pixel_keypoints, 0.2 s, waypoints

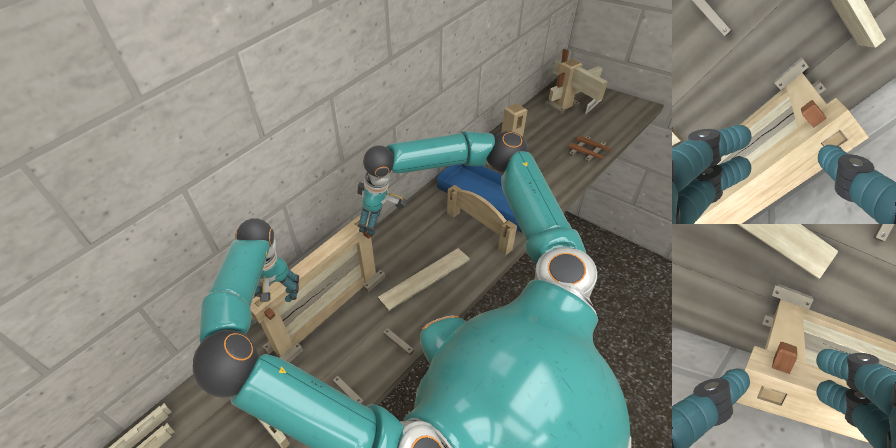R 99 -9 1273, 0 58 81, -40 75 -53, 43, tips 0 -31 145, 12 29 147, -12 29 147. L -142 164 1107, 7 60 80, -100 5 5, 43, tips 0 31 145, 12 -29 146, -12 -29 146. Base. Camera 1219, -14 -68 -72

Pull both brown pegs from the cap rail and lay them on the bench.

R538452500540479502530508499t500499500i500502500m500502500 L426577519419620513447608524t500501500i500498500m500498500
